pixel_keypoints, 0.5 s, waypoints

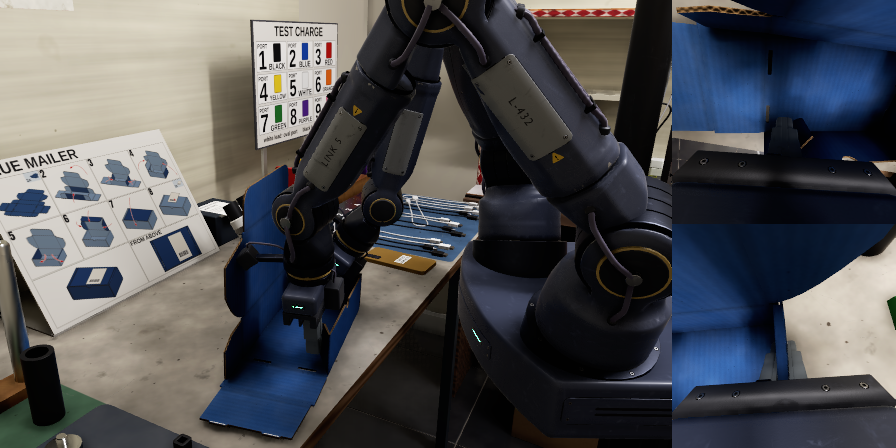R -46 125 1005, -55 73 40, 26 -31 91, 9. L -33 177 815, 3 89 46, 24 -46 86, 0. Base. Camera 469, 1 -95 -33

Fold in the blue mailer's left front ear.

R511534503473606507475599499 L492563528495661519491675514 B500500500
